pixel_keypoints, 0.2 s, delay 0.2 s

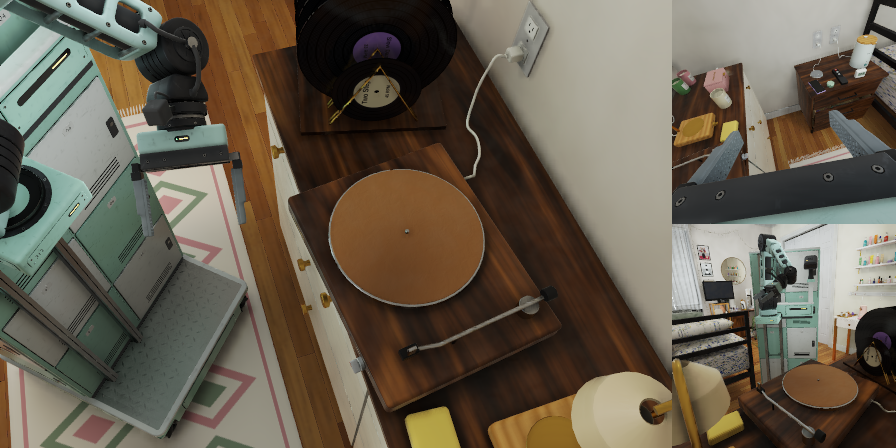R -186 -3 774, 13 99 3, -98 13 -15, 110. Camera 1090, 2 -49 -87

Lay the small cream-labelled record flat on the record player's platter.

R350355514408476513320498514
